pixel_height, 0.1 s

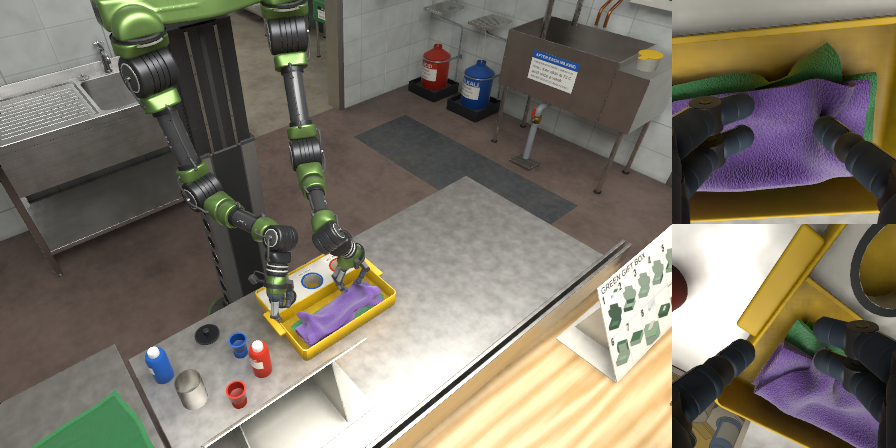R -190 1098 890, 0 100 0, 20 0 98, 37, tips 0 -28 146, 12 27 146, -12 27 146. L 18 1136 1028, 0 100 -1, 89 0 45, 37, tips 0 28 145, 12 -27 146, -12 -27 146. Base. Camera 1216, -2 65 76, 100 3 0

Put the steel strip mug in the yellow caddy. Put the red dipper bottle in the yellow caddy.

R256315133500497500499t500500500i500500500m500500500 L344283092501446500499t500500500i500500501m500499500 B500500500
